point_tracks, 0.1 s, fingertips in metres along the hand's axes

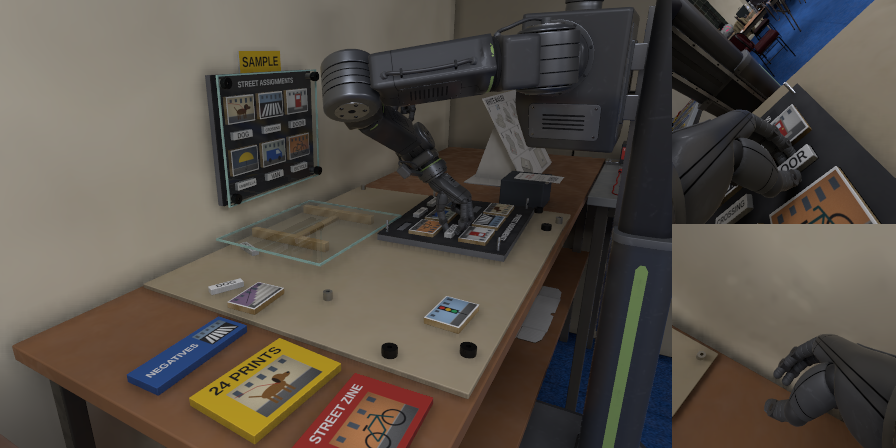R 204 -305 1471, 2 95 32, -73 -21 65, 24, tips 13 21 104, 20 57 105, 6 58 105, -8 34 55, -18 33 50. L 251 8 1055, 3 95 32, -87 -14 47, 12, tips 13 -27 104, 20 -51 105, 6 -51 105, -9 -35 47, -18 -35 43. Base. Camera 394, -2 -95 -32
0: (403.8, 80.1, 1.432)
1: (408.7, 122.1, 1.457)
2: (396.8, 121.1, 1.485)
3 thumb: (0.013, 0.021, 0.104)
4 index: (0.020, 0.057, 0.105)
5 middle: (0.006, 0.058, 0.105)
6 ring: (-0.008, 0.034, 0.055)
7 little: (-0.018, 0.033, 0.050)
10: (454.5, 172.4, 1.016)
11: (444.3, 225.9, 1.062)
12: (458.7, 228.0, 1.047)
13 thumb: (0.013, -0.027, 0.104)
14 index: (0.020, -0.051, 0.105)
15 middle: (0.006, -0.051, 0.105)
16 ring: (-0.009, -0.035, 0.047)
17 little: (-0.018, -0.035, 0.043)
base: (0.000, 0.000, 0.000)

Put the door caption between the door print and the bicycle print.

0: (403.8, 80.1, 1.432)
1: (408.8, 122.1, 1.457)
2: (396.7, 121.1, 1.485)
4 index: (0.020, 0.056, 0.105)
10: (454.4, 172.6, 1.016)
11: (446.9, 226.5, 1.059)
12: (456.1, 227.8, 1.050)
13 thumb: (0.014, -0.027, 0.104)
14 index: (0.020, -0.051, 0.106)
15 middle: (0.006, -0.050, 0.105)
